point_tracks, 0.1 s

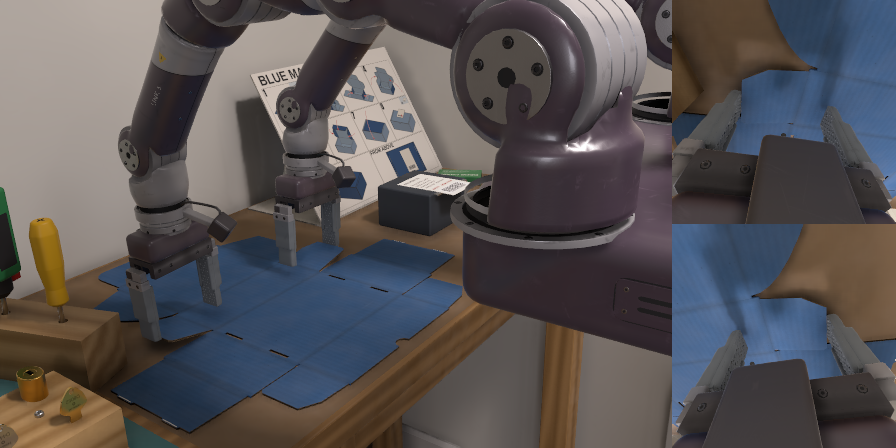R -41 37 1125, 3 95 32, 62 -27 74, 94. L -201 115 932, 8 92 37, 61 -34 72, 94. Base. Camera 1300, -5 -94 -35
0: (305.7, 172.8, 1.087)
1: (284.6, 257.3, 1.083)
2: (331.4, 236.1, 1.167)
10: (166.0, 226.4, 0.887)
11: (213.1, 293.2, 0.973)
12: (146.4, 330.5, 0.891)
base: (0.000, 0.000, 0.000)

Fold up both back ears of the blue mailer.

0: (307.2, 176.0, 1.092)
1: (285.5, 260.0, 1.087)
2: (332.2, 239.6, 1.172)
10: (163.9, 232.8, 0.887)
11: (212.0, 297.9, 0.974)
12: (145.6, 336.8, 0.893)
